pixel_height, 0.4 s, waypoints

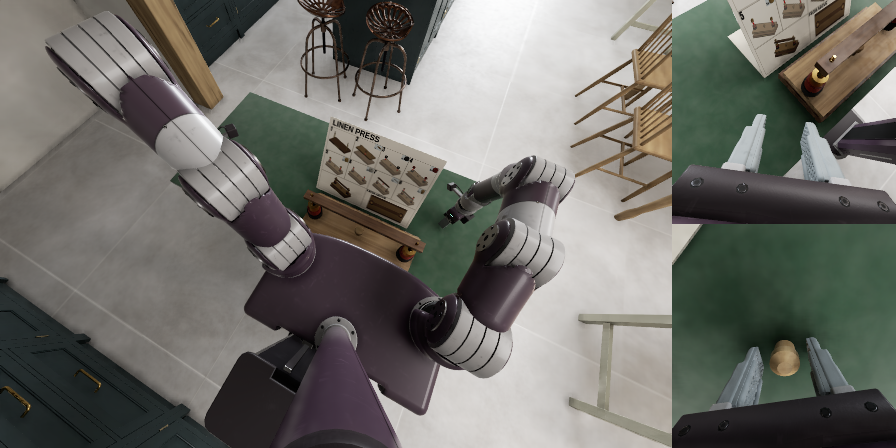R 453 840 339, 0 100 -1, 84 0 54, 51. L -249 588 399, 56 82 13, 22 0 -97, 42. Base. Camera 860, 0 93 36, 100 0 0

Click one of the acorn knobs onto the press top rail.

R447220021500500500449 L254171272500500500500 B499500500
